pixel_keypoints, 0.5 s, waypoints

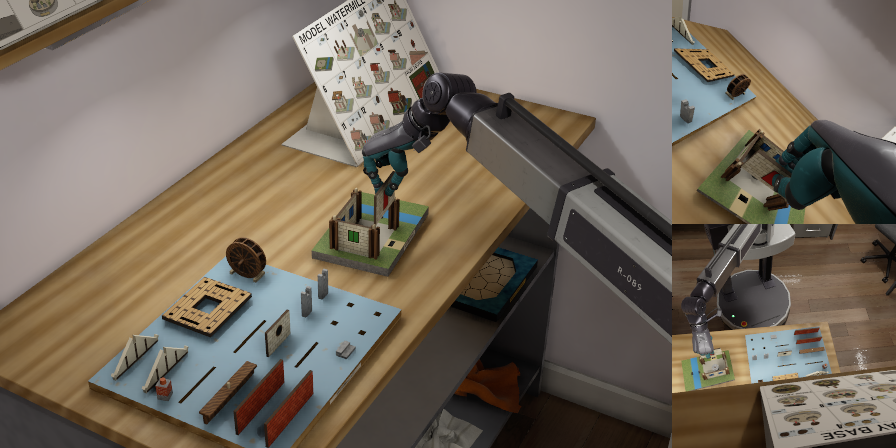R 85 -64 1824, 3 83 56, -91 -21 36, 0, tips 14 39 122, 23 54 121, 6 54 122, -8 29 64, -17 31 56. Base. Camera 1954, -2 -83 -56

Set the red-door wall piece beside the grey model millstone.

R546362503t501517493i499494498m499491495r500500498l501500501 B500500500
